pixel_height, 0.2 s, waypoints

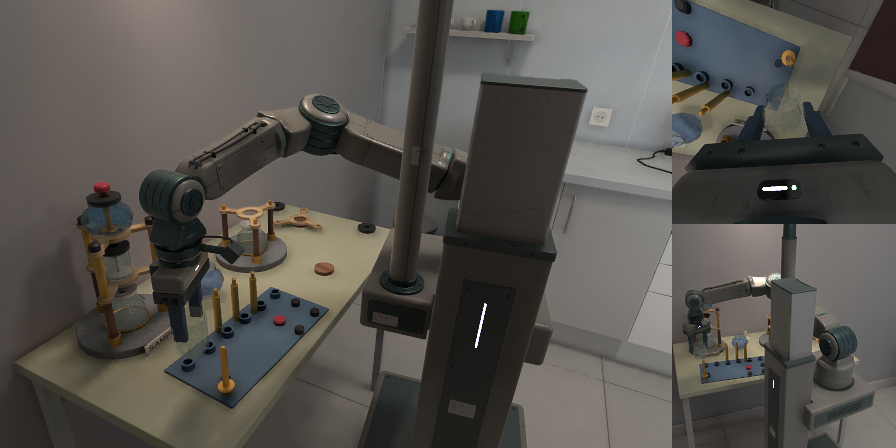R -224 478 597, 0 100 0, -9 0 -100, 54. Base. Camera 622, 2 44 90, 100 -4 0

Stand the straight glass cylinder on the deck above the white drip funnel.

R190291168500500500491 B500500500
